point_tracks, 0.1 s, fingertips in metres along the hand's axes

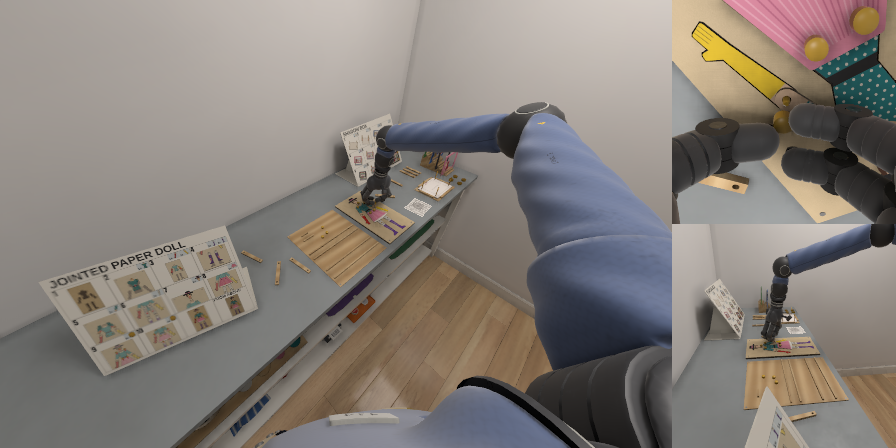R 192 -113 1129, -2 59 81, -99 10 -10, 3, tips 0 -15 159, 15 12 161, -15 10 159. Base. Camera 726, 0 -72 -69
0: (377.2, 183.1, 1.032)
1: (375.4, 200.3, 1.130)
2: (370.9, 200.7, 1.128)
3 thumb: (0.000, -0.015, 0.159)
4 index: (0.015, 0.012, 0.161)
5 middle: (-0.015, 0.010, 0.159)
base: (0.000, 0.000, 0.000)

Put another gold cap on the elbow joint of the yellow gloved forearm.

0: (377.4, 183.7, 1.030)
1: (375.3, 200.9, 1.128)
2: (371.4, 201.3, 1.126)
3 thumb: (0.000, -0.012, 0.157)
4 index: (0.015, 0.009, 0.159)
5 middle: (-0.015, 0.009, 0.159)
